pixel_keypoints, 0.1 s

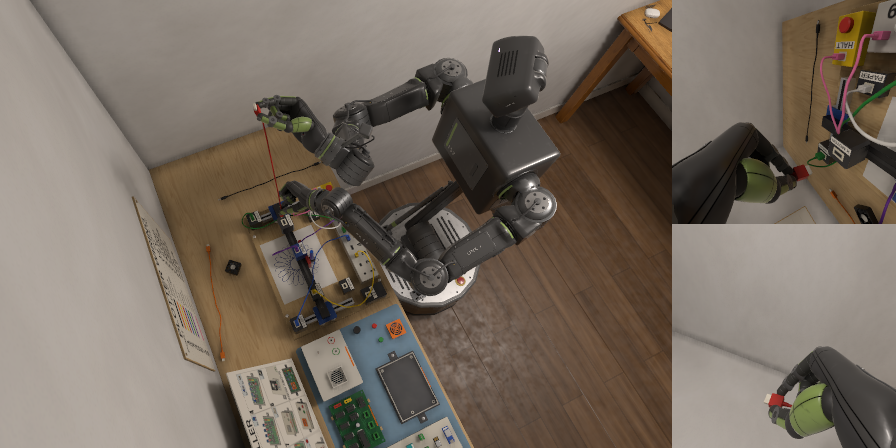R -144 -223 918, -87 -1 -49, -20 -91 37, 5, tips 16 32 125, 16 59 126, 7 45 65, -10 42 58, -22 41 53. L -153 -44 1343, -73 48 48, 21 84 -50, 0, tips 15 -40 125, 16 -54 126, 6 -44 66, -10 -40 59, -21 -40 53. Base. Camera 1424, 3 -38 -92

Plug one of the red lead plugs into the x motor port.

R480341500427336501426324499t501508498i501493498m500500500l500500500 L476444500447482498446470502t501489496i502509497m500500498r500499499l500500499 B500500500
